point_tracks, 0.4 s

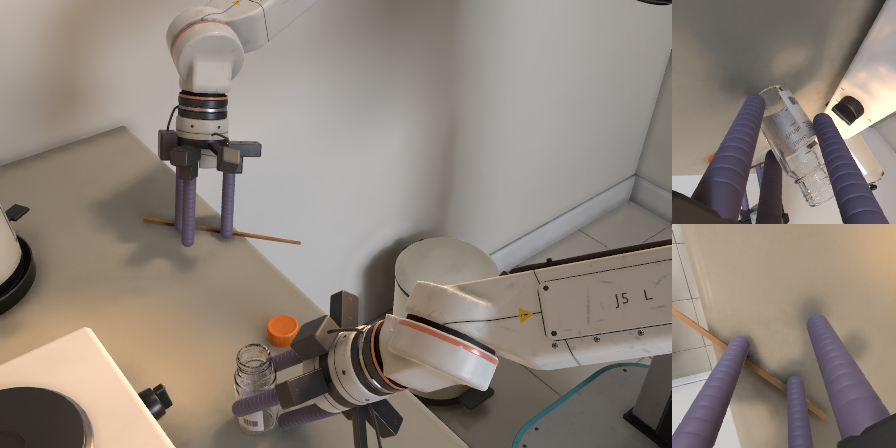R -187 9 1043, -8 96 27, -19 25 -95, 60. L -71 179 789, -68 36 64, -65 12 -75, 51. Camera 665, 1 -79 -61
0: (200.6, 142.6, 1.010)
1: (207.8, 222.5, 1.081)
2: (186.4, 237.7, 1.005)
10: (346.3, 369.5, 0.712)
11: (240.2, 407.2, 0.762)
12: (289.3, 387.4, 0.815)

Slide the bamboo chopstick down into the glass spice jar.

0: (199.4, 134.3, 0.997)
1: (206.6, 215.6, 1.067)
2: (185.7, 230.3, 0.994)
10: (346.0, 369.9, 0.712)
11: (244.7, 405.7, 0.767)
12: (284.9, 389.6, 0.811)
